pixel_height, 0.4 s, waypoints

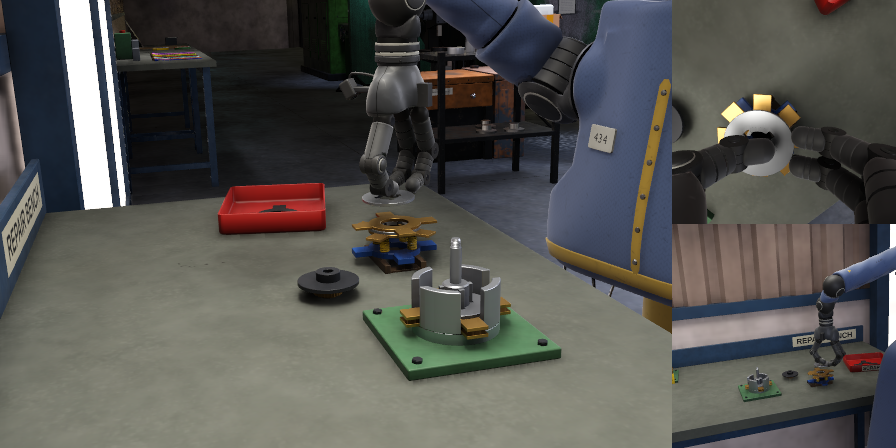R 77 257 1080, -1 100 0, 55 0 84, 14, tips 0 -20 159, 15 16 160, -15 16 160. Base. Camera 347, -1 27 96, 100 4 0

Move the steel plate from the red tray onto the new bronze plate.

R401204072499499499486t500508495i500495498m500494497 B500500500
